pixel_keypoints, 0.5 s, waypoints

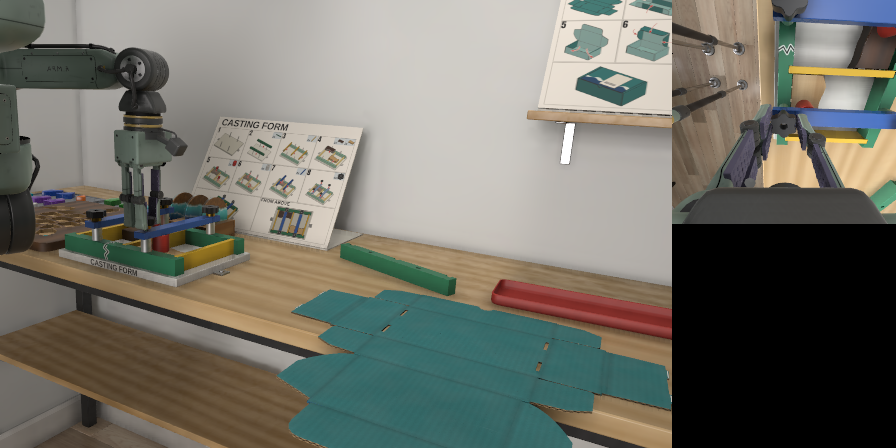R -334 -15 966, -6 97 22, 43 -18 89, 31. Base. Camera 1173, 6 -97 -22

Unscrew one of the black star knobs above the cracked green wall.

R307382498291485511328484484 B500500500
